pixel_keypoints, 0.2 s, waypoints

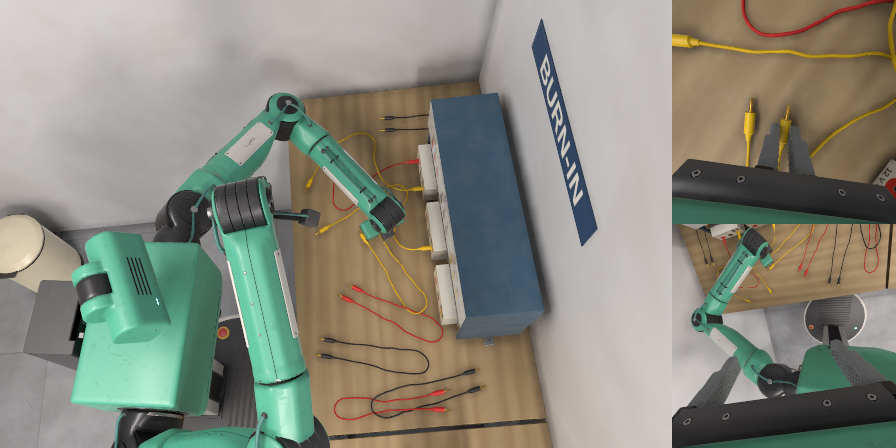R -121 2 1053, 6 13 99, 8 99 -14, 110. L 120 17 1706, -4 19 98, 89 -44 12, 11. Base. Camera 1611, -8 -38 -92

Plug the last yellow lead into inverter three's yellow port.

R418485500 L546498477546511478540513479 B500500500
